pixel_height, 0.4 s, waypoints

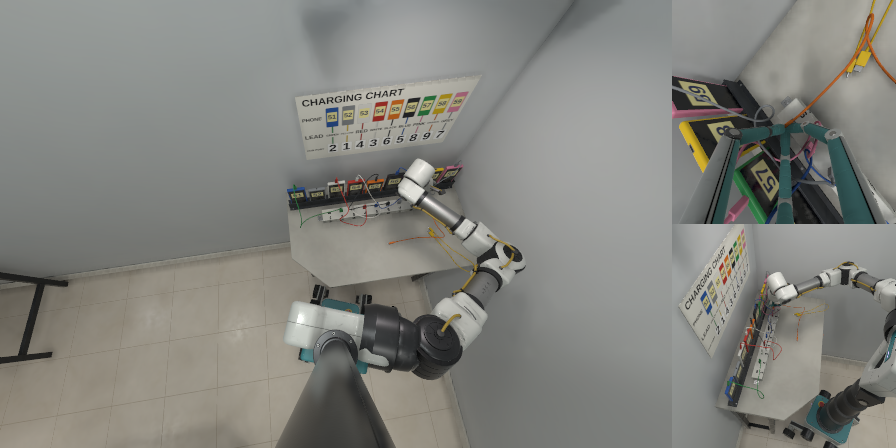R 387 995 527, 36 91 20, -82 42 -39, 0, tips 0 -3 200, 5 5 200, -2 4 200. Base. Camera 1079, 0 93 36, 100 0 0

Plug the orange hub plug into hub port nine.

R423194082499500502524t500518492i478486489m520486490 B500500500
